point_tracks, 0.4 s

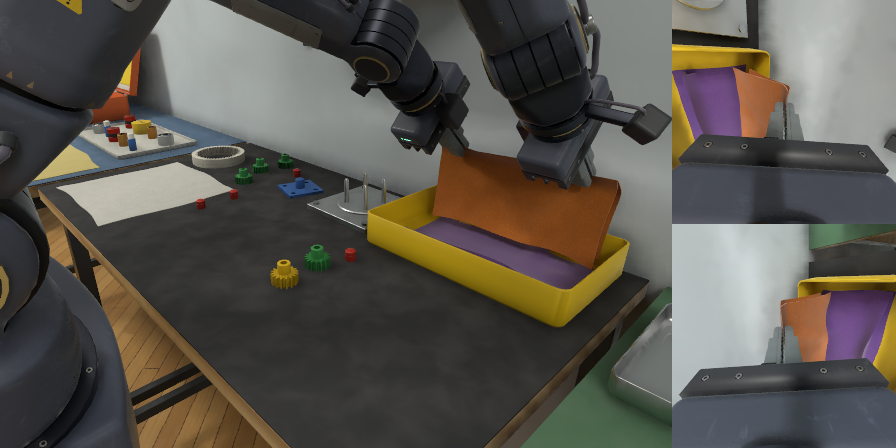R 295 -61 577, 56 40 72, -50 86 -9, 2. L 177 -114 700, 56 40 73, 49 -87 10, 2. Base. Camera 1144, -1 -91 -41
0: (558.9, 116.1, 0.490)
1: (585.8, 164.4, 0.578)
2: (577.3, 180.4, 0.576)
10: (421.4, 95.4, 0.613)
11: (460.3, 137.8, 0.701)
12: (453.2, 150.8, 0.699)
base: (0.000, 0.000, 0.000)

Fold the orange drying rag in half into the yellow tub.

0: (571.5, 115.1, 0.506)
1: (596.5, 160.4, 0.594)
2: (587.4, 177.7, 0.592)
10: (433.3, 95.6, 0.630)
11: (470.7, 136.1, 0.717)
12: (464.2, 148.4, 0.715)
